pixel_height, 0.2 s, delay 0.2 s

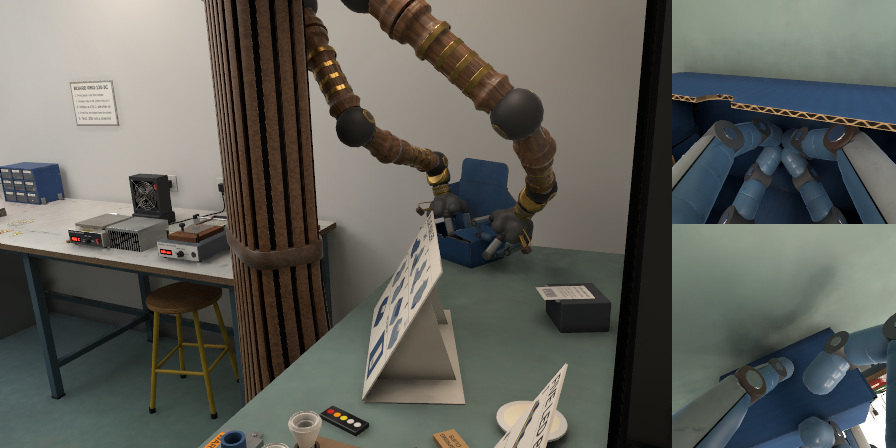R 437 593 1677, -37 81 45, -70 -56 45, 16, tips 0 0 179, 34 0 132, -3 35 129, -100 2 178. L 358 608 1799, 18 94 -28, -96 24 18, 6, tips 0 10 176, 15 0 178, 0 -15 179, -12 -3 177. Base. Camera 629, -1 27 96, 100 5 0

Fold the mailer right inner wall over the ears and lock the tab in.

R488255031499498496499t500501500i500500500m502499502r500502500 L455248018499500500516t500517508i500500500m500501500r490504505 B500500500
